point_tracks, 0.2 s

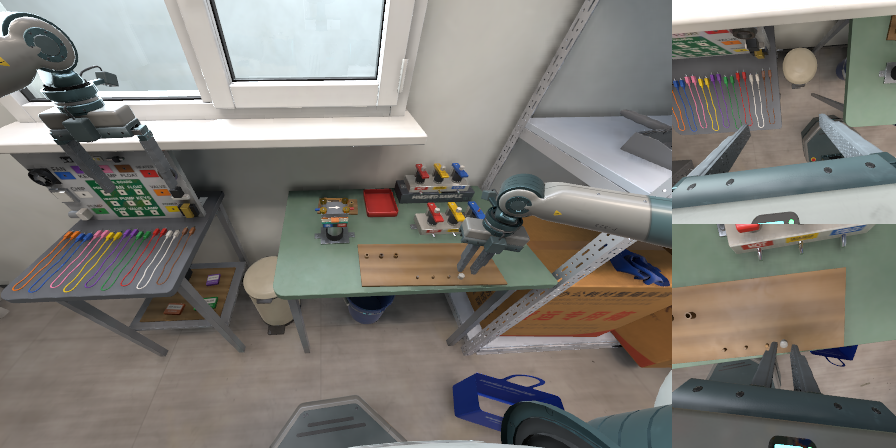R 374 124 638, 0 70 71, 97 17 -17, 25. L -460 -93 526, 0 71 71, 99 -8 9, 128. Base. Camera 598, 0 -71 -71
0: (486.6, 239.1, 0.553)
1: (458.1, 265.0, 0.642)
2: (474.8, 268.2, 0.634)
10: (101.5, 132.3, 0.441)
11: (172.3, 181.1, 0.532)
12: (104.9, 185.4, 0.519)
base: (0.000, 0.000, 0.000)

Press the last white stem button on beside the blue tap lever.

0: (481.8, 245.7, 0.571)
1: (454.7, 270.1, 0.660)
2: (471.0, 273.2, 0.653)
10: (101.3, 132.3, 0.441)
11: (172.2, 181.0, 0.532)
12: (104.9, 185.4, 0.519)
